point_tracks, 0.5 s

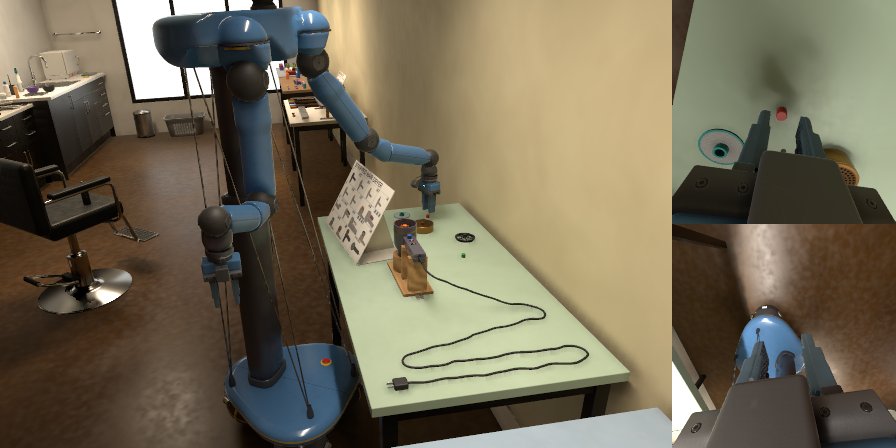R -283 196 1333, 5 91 40, -97 14 -19, 40. L 399 -68 2215, 5 92 40, 45 33 -83, 32. Base. Camera 886, -5 -92 -40
0: (219.6, 257.7, 1.284)
1: (237.7, 296.9, 1.338)
2: (214.3, 300.6, 1.327)
10: (428.2, 180.8, 2.167)
11: (431.3, 209.0, 2.194)
12: (424.1, 205.3, 2.236)
base: (0.000, 0.000, 0.000)

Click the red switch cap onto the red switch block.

0: (219.7, 257.8, 1.284)
1: (237.8, 297.0, 1.338)
2: (214.3, 300.8, 1.327)
10: (427.6, 183.8, 2.174)
11: (430.9, 211.9, 2.201)
12: (423.5, 208.1, 2.243)
